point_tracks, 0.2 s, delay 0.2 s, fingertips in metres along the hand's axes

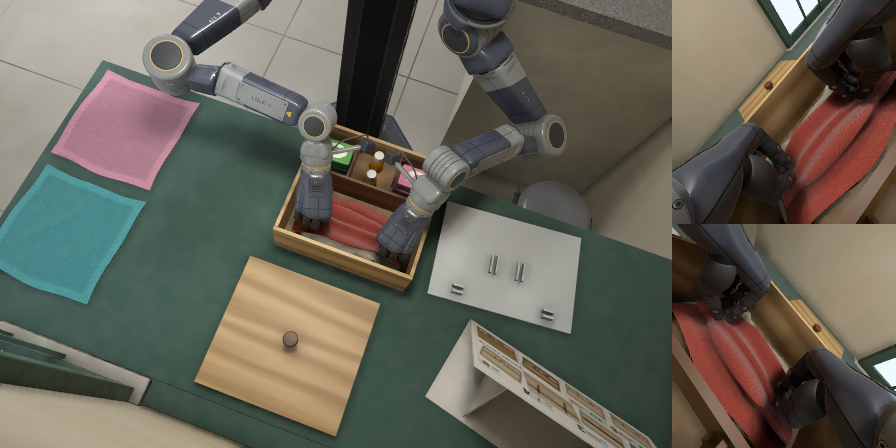R -35 -12 1177, -8 40 91, 1 91 -40, 1, tips 15 31 124, 21 46 124, 4 48 126, -12 47 122, -28 49 109. L 109 47 1164, -8 40 91, 63 -69 36, 2, tips 15 -32 124, 22 -48 125, 6 -48 126, -12 -47 122, -27 -49 110. Base. Camera 1130, 7 -36 -93
0: (322.4, 192.8, 1.068)
1: (319.2, 213.3, 1.181)
2: (319.2, 221.8, 1.173)
3 thumb: (0.015, 0.031, 0.124)
4 index: (0.021, 0.046, 0.124)
5 middle: (0.004, 0.048, 0.126)
6 ring: (-0.012, 0.047, 0.122)
7 little: (-0.028, 0.049, 0.109)
10: (395.1, 222.4, 1.054)
11: (387.7, 240.9, 1.167)
12: (381.9, 247.8, 1.160)
13 thumb: (0.015, -0.032, 0.124)
14 index: (0.022, -0.048, 0.125)
15 middle: (0.006, -0.048, 0.126)
16 ring: (-0.012, -0.047, 0.122)
17 little: (-0.027, -0.049, 0.110)
base: (0.000, 0.000, 0.000)

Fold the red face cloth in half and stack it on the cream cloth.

0: (322.2, 190.7, 1.054)
1: (319.0, 211.2, 1.168)
2: (319.0, 219.5, 1.160)
3 thumb: (0.020, 0.068, 0.107)
4 index: (0.018, 0.027, 0.114)
5 middle: (0.005, 0.036, 0.120)
10: (395.8, 220.0, 1.041)
11: (388.5, 238.5, 1.155)
12: (383.0, 245.1, 1.148)
13 thumb: (0.020, -0.070, 0.106)
14 index: (0.018, -0.027, 0.114)
15 middle: (0.005, -0.036, 0.119)
17 little: (-0.027, -0.050, 0.110)
